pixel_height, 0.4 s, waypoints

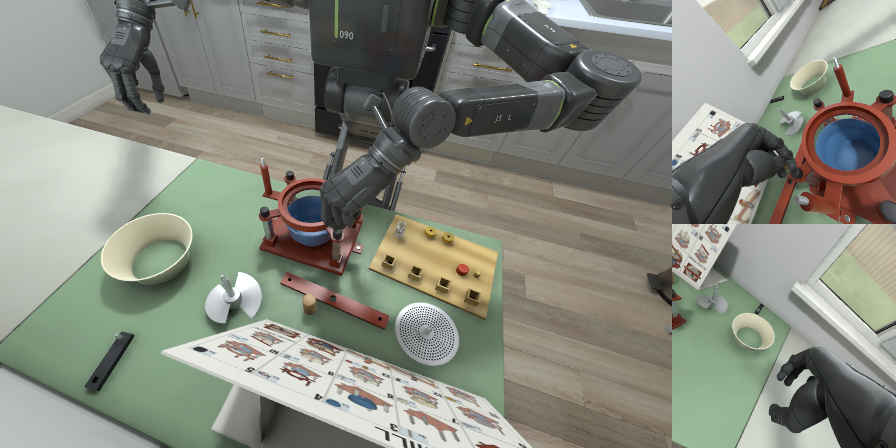R -387 331 612, 0 100 0, -33 0 -94, 34, tips 15 22 124, 24 71 125, 7 71 125, -10 40 66, -22 39 60. L 18 412 356, -6 100 -2, 90 6 43, 0, tips 16 -61 119, 25 -48 123, 5 -45 121, -10 -44 54, -23 -43 48. Base. Camera 562, 2 76 65, 100 -3 0

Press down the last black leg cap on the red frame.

R149101231t500500500i500500500m500500500r500500500l500501500 L338218154500500500500t496518506i501497500m500493503r500503509l501504508 B500500500
